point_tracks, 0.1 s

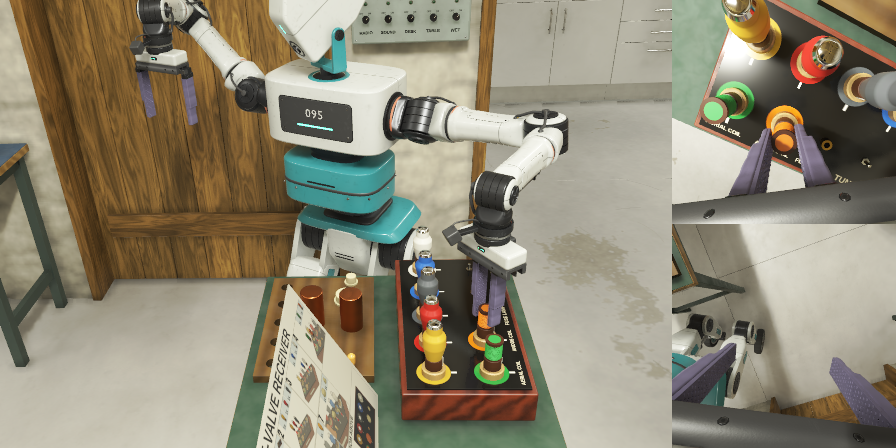R -416 -275 1685, 5 87 50, -87 -21 45, 128. L 284 170 1258, 5 87 49, -52 -39 76, 30. Base. Camera 1724, -5 -87 -50
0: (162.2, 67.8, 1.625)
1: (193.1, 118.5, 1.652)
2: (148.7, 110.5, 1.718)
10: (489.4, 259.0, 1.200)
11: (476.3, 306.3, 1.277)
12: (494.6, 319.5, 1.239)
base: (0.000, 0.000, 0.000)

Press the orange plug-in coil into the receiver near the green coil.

0: (162.3, 67.5, 1.625)
1: (193.2, 118.3, 1.652)
2: (148.8, 110.2, 1.718)
10: (489.4, 258.5, 1.199)
11: (473.7, 303.7, 1.283)
12: (496.8, 320.6, 1.235)
base: (0.000, 0.000, 0.001)
